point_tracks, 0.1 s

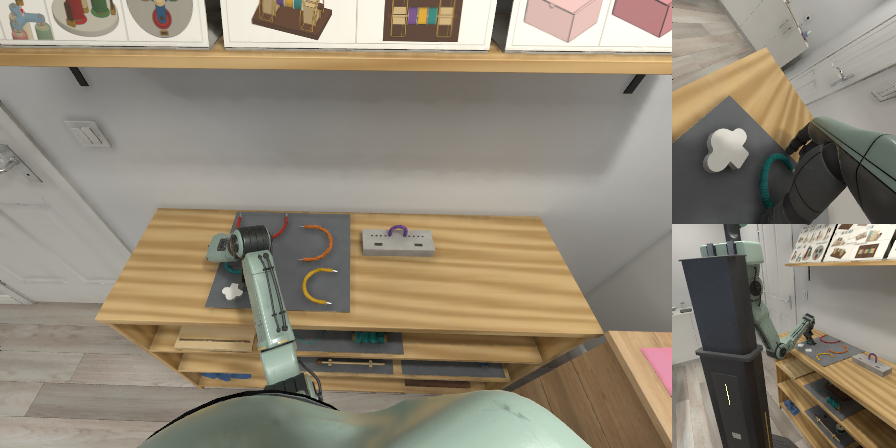R -299 112 909, 7 33 94, -98 -17 13, 66, tips 19 -2 149, 19 114 150, 8 52 89, -14 48 80. Base. Head -40 49. Camera 788, 0 -65 -76
0: (218.3, 250.8, 0.796)
1: (249.0, 263.1, 0.903)
2: (222.1, 257.9, 0.914)
3: (0.019, -0.002, 0.149)
4: (0.019, 0.114, 0.150)
5: (0.008, 0.052, 0.089)
6: (-0.014, 0.048, 0.080)
base: (0.000, 0.000, 0.000)
head: (-0.690, 0.860)

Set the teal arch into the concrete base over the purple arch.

0: (218.5, 250.9, 0.796)
1: (248.2, 263.0, 0.904)
2: (223.0, 258.1, 0.914)
3: (0.020, 0.002, 0.149)
4: (0.019, 0.110, 0.150)
6: (-0.014, 0.049, 0.079)
